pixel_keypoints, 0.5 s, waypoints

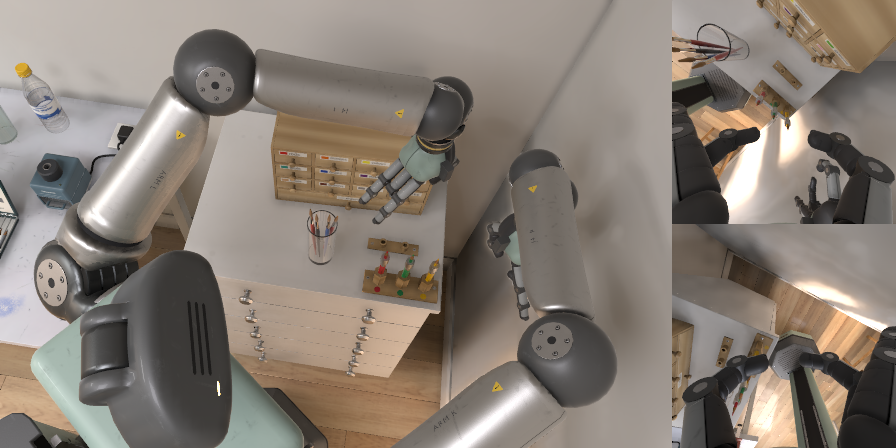R 320 79 1014, -4 51 86, 37 80 -47, 31, tips 0 -25 129, 23 102 130, 0 23 131, -23 102 129. L 150 -64 976, -4 47 88, 86 -43 27, 50, tips 0 35 130, 23 -102 129, 0 -33 131, -23 -103 129. Base. Camera 1125, 5 -47 -88

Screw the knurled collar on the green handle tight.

done
